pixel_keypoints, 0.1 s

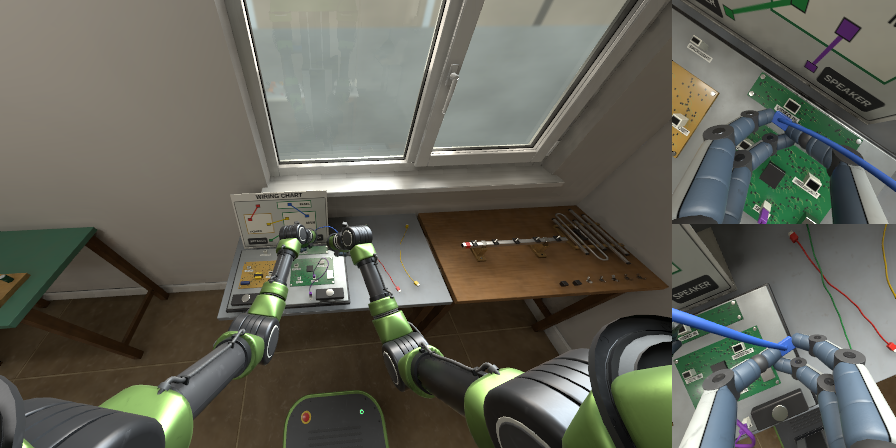R 25 114 917, 13 37 92, 97 14 -19, 0, tips 0 -11 143, 12 16 147, -12 -6 140. L -149 106 1007, -26 42 87, 83 -36 42, 0, tips 0 9 142, 12 -18 148, -12 6 141. Base. Camera 1668, 0 -67 -74

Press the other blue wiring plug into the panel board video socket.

R502527500t500520491i500466480m500491495 L471517521469530518465533518t500476485i500531485m500509495 B500500500
